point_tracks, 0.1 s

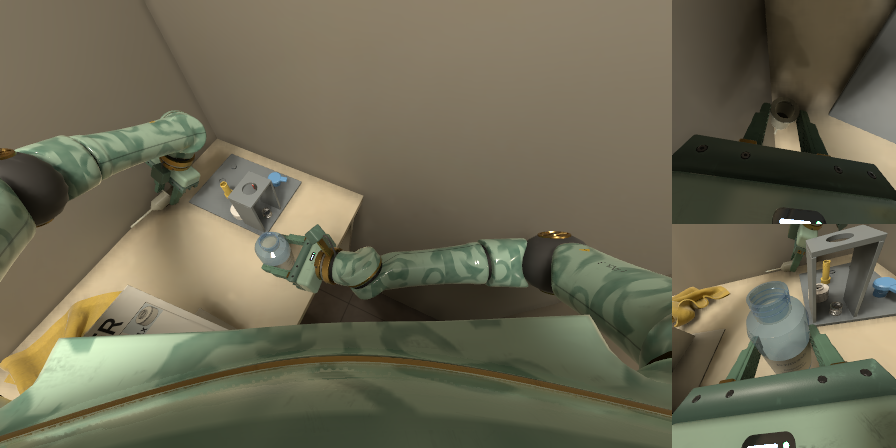R -129 64 559, -87 -11 48, 35 -83 44, 64. L -441 -78 672, -56 56 61, 75 66 8, 38. Base. Camera 587, 0 -47 -88
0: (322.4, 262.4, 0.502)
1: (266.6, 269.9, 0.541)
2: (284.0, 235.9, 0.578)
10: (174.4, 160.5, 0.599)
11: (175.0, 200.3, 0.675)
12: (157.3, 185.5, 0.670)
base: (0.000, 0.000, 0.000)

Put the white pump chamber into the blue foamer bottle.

0: (322.4, 262.5, 0.502)
1: (267.3, 268.9, 0.543)
2: (283.7, 236.9, 0.578)
10: (174.3, 154.7, 0.579)
11: (175.6, 195.9, 0.655)
12: (160.9, 183.2, 0.654)
